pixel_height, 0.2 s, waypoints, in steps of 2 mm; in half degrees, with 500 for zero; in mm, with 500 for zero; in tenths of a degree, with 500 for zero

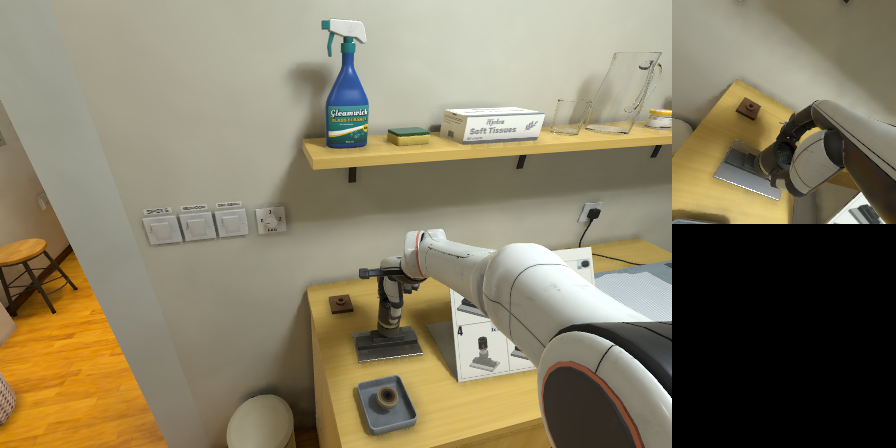R 143 574 605, 0 100 0, -4 0 100, 50, tips 21 31 176, 34 102 178, 9 102 178, -14 61 79, -31 59 72. Base. Camera 1599, 0 48 88, 100 0 0

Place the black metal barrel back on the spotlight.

R389306513500516500485t503521495i498490498m499491497r499500500l501500501 B500500500
